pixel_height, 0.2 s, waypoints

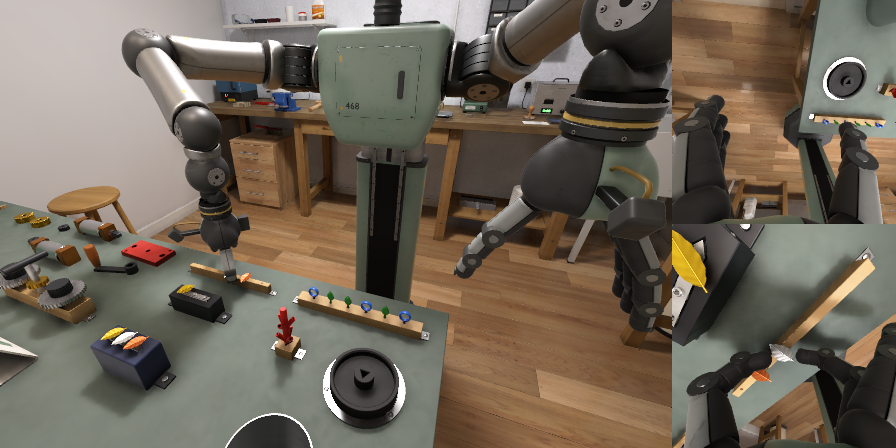R -242 431 554, 0 100 -1, -40 1 92, 24, tips 0 -22 129, 23 103 129, 0 20 130, -23 103 129. L 209 211 250, 0 100 0, -93 0 37, 126, tips 0 76 145, 23 -74 147, 0 -74 147, -23 -74 147. Base. Camera 454, -1 49 87, 100 2 0

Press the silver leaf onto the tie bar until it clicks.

R230272023500500500495t500504500i500499500m500497500r500500500 B500500500
